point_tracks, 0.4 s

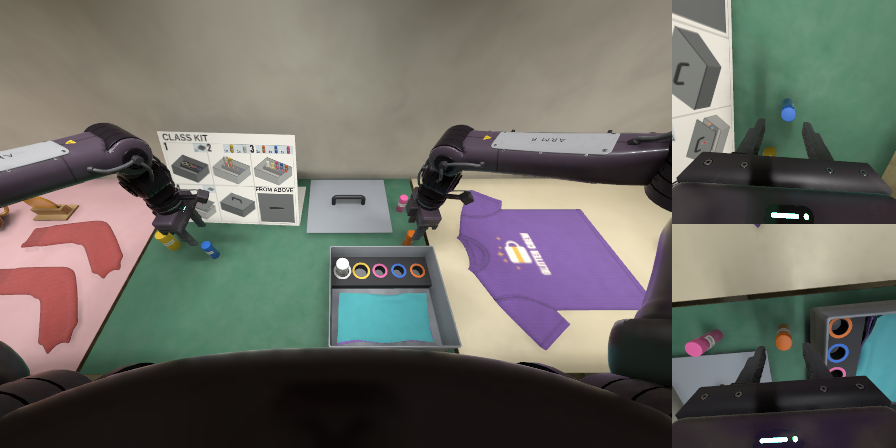R 235 11 672, 0 57 82, 0 82 -57, 52. L -395 24 634, 0 57 82, 0 82 -57, 53. Base. Head 0 55. Camera 662, 0 -57 -82
0: (427.0, 200.7, 0.574)
1: (411.1, 217.1, 0.693)
2: (415.9, 237.2, 0.652)
10: (169.8, 204.5, 0.536)
11: (190.9, 242.8, 0.614)
12: (200.0, 221.1, 0.655)
base: (0.000, 0.000, 0.000)
head: (-0.001, 0.959)

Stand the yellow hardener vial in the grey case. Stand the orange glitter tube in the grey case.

0: (427.1, 200.7, 0.574)
1: (411.2, 217.1, 0.693)
2: (416.0, 237.2, 0.652)
10: (134.4, 199.0, 0.546)
11: (158.7, 238.3, 0.622)
12: (170.6, 215.6, 0.667)
